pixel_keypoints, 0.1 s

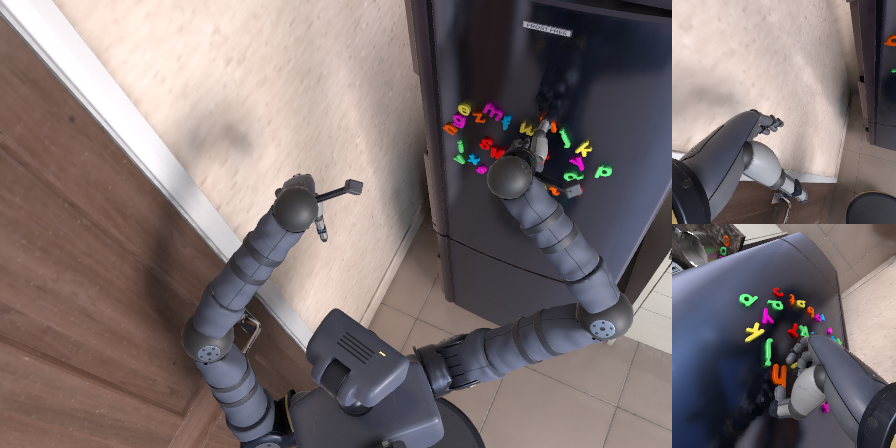R 413 -187 1158, 44 -83 35, 18 46 87, 23, tips 17 20 106, 16 73 108, 6 43 74, -10 40 66, -21 39 59. L -40 -25 1177, 20 46 86, 28 82 -50, 96, tips 15 12 123, 21 -106 124, 4 -106 125, -13 -107 122, -28 -104 102. Camera 2397, -20 -46 -87

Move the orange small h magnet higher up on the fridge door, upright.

R688429502709348505708365499t500500500i500500500m500500500r500500499l500500499
